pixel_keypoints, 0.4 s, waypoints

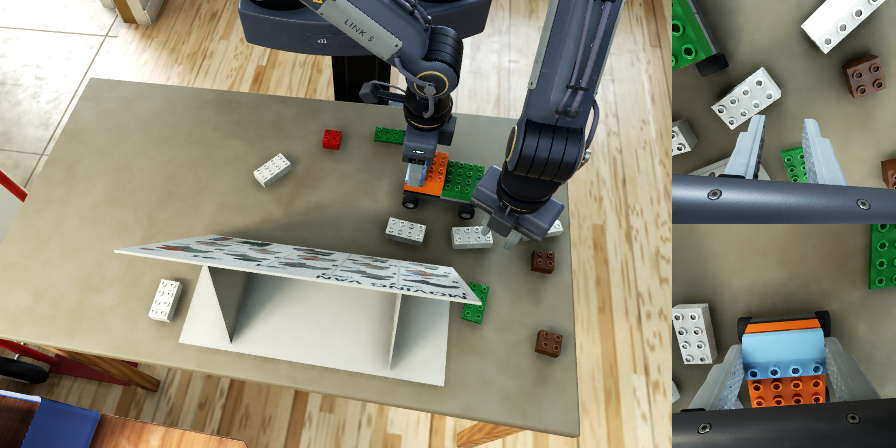R 139 -103 831, 5 47 88, 24 -86 44, 62. L 255 17 768, 6 47 88, 77 54 -34, 30. Base. Camera 773, -5 -46 -88

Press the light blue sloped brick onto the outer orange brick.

R587346513575440515583389508 L682455500 B500500500
